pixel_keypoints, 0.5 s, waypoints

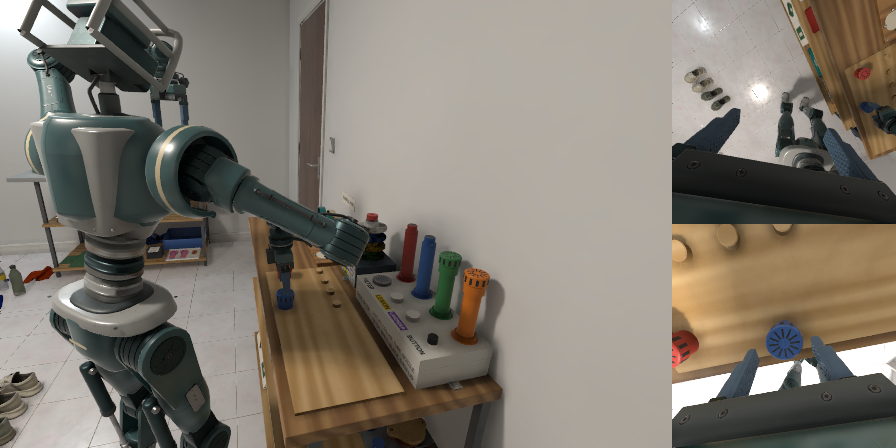R -151 176 1011, 2 94 35, 28 33 -90, 69. L -527 -318 1098, -5 95 32, 90 18 -41, 110. Base. Camera 583, 5 -95 -32

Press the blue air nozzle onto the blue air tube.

R445546509446590509450612510 L332291500 B500500500
